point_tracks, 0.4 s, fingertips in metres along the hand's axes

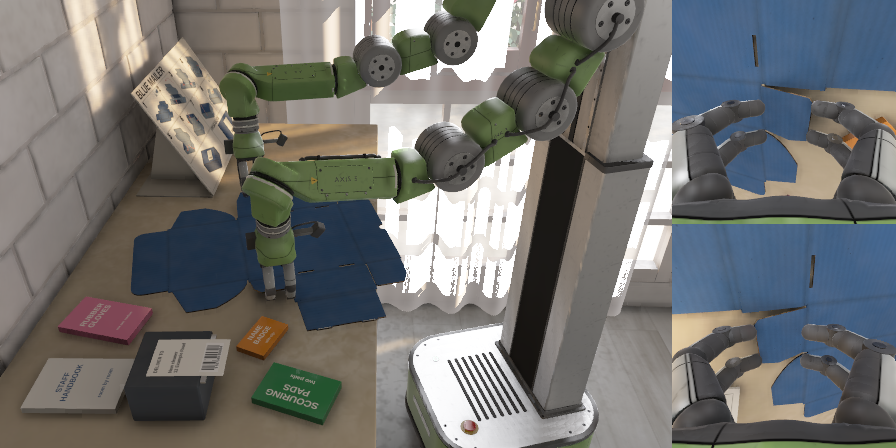R -191 -67 1423, 7 95 31, 21 29 -93, 44, tips 18 -35 131, 18 25 129, -18 25 129, -18 -33 131. L -114 103 1160, -5 66 75, 22 74 -64, 45, tips 18 34 131, 18 -27 130, -18 -27 130, -18 34 131. Base. Camera 754, -2 -84 -55
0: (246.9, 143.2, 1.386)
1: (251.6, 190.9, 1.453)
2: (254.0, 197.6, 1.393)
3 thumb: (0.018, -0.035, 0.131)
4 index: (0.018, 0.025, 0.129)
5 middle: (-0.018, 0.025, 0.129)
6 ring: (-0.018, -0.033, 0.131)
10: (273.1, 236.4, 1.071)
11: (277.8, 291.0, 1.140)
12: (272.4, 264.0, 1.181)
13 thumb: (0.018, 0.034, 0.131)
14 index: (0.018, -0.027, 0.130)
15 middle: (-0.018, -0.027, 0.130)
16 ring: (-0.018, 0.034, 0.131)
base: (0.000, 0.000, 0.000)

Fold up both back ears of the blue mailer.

0: (246.9, 137.7, 1.352)
1: (252.2, 187.0, 1.418)
2: (254.6, 193.4, 1.358)
3 thumb: (0.018, -0.030, 0.131)
4 index: (0.018, 0.029, 0.130)
5 middle: (-0.018, 0.029, 0.130)
6 ring: (-0.018, -0.030, 0.131)
10: (269.9, 217.1, 1.077)
11: (274.8, 271.9, 1.147)
12: (269.7, 245.9, 1.187)
13 thumb: (0.018, 0.030, 0.130)
14 index: (0.018, -0.029, 0.131)
15 middle: (-0.018, -0.029, 0.131)
16 ring: (-0.018, 0.030, 0.130)
